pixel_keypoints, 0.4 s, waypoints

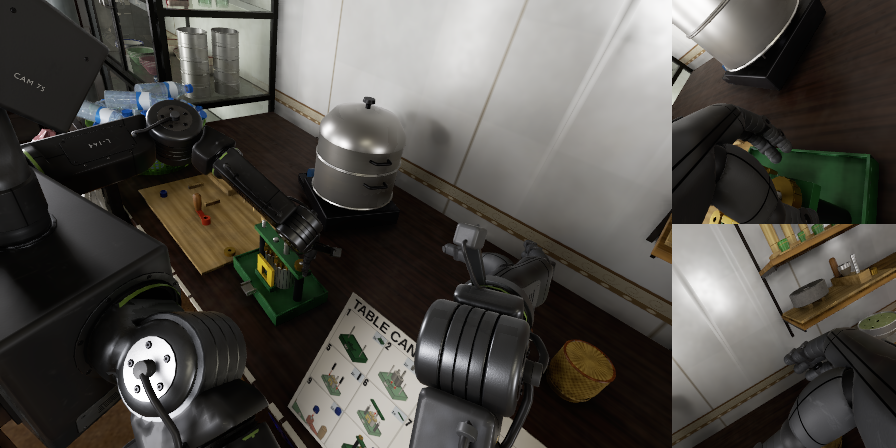R 188 31 436, -6 -30 95, 100 0 6, 81, tips 13 -10 103, 18 89 104, 3 90 105, -11 90 102, -24 88 86. L -67 95 865, -14 79 60, -15 58 -80, 50, tips 13 -8 104, 20 -72 106, 5 -70 106, -8 -34 56, -18 -33 50. Base. Camera 752, 14 -79 -59

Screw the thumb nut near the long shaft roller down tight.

R715611501612537500692537500t500500500 L468500492466572498463546487t500495500i500505500m500505500r500501500l501500500 B500500500
